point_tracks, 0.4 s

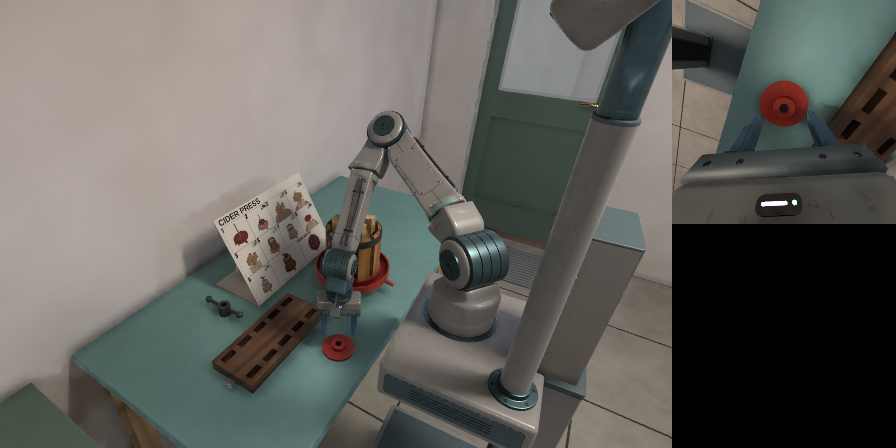R 7 287 1094, -1 85 52, -100 -2 2, 66. Base. Camera 894, 1 -85 -53
0: (338.2, 295.3, 1.031)
1: (353.5, 329.3, 1.093)
2: (322.0, 328.4, 1.095)
base: (0.000, 0.000, 0.000)

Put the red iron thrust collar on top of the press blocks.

0: (338.3, 299.0, 1.036)
1: (353.4, 332.4, 1.099)
2: (322.0, 331.6, 1.100)
